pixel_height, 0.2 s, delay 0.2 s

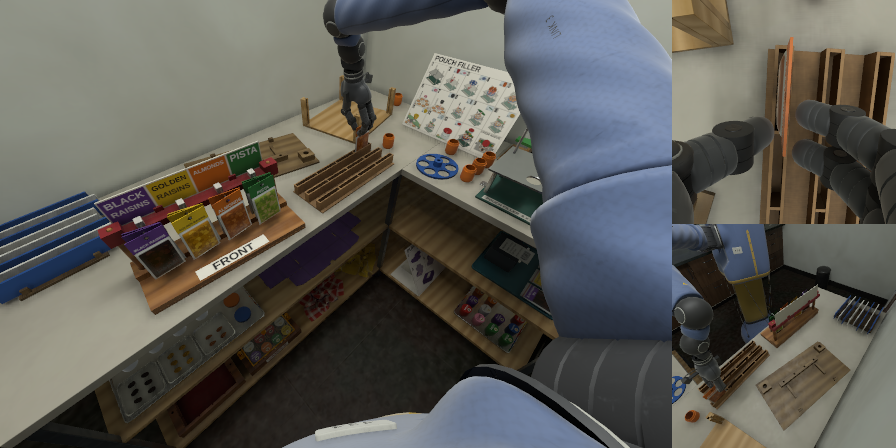R 80 498 932, 14 98 13, 71 -1 -71, 13, tips 0 -19 176, 15 17 178, -15 17 178. Base. Camera 634, 0 74 68, 100 0 0

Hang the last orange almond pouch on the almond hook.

R357126136500500500491t500504500i500495500m500496500 B500500500
